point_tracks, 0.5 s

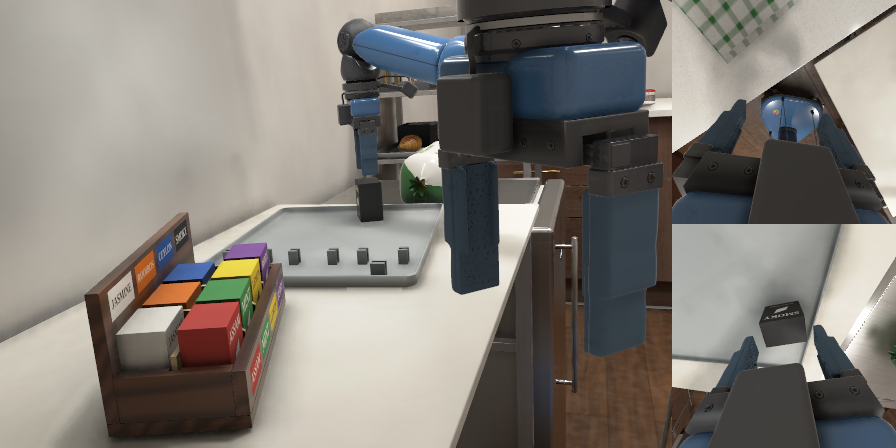R 57 -109 1247, 8 97 23, -8 -22 97, 74. L 104 36 350, 8 97 23, -42 -17 89, 94. Base. Camera 287, -8 -97 -23
0: (361.4, 98.5, 1.220)
1: (369.2, 167.6, 1.201)
2: (362.7, 160.8, 1.292)
10: (531.6, 54.8, 0.322)
11: (469.4, 266.4, 0.400)
12: (622.3, 325.8, 0.299)
base: (0.000, 0.000, 0.000)

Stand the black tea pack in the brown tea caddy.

0: (361.6, 110.8, 1.225)
1: (369.4, 179.7, 1.206)
2: (363.0, 172.1, 1.298)
10: (531.5, 55.2, 0.322)
11: (469.3, 266.9, 0.400)
12: (622.3, 326.5, 0.298)
